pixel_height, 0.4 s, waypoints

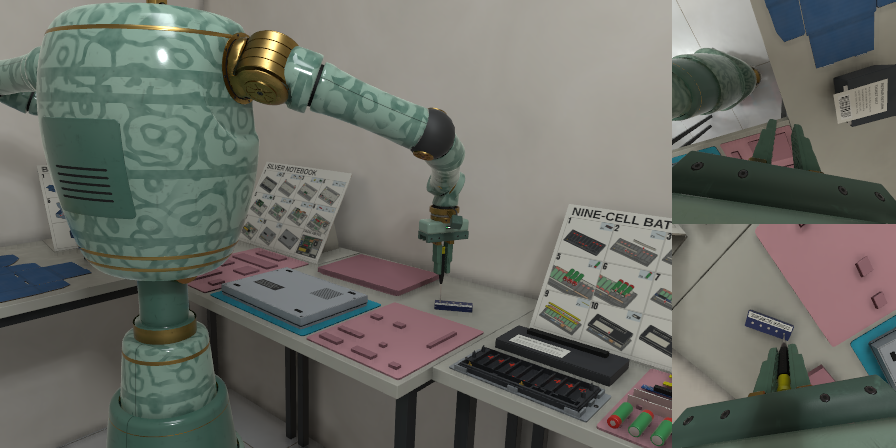R 259 407 1307, 1 100 0, -93 1 -36, 14. L -585 307 1503, 0 100 1, -25 -1 97, 22. Base. Camera 506, 0 22 97, 100 -1 0

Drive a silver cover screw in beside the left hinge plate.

R441266101499499500487 L118207200500500500500 B500500500
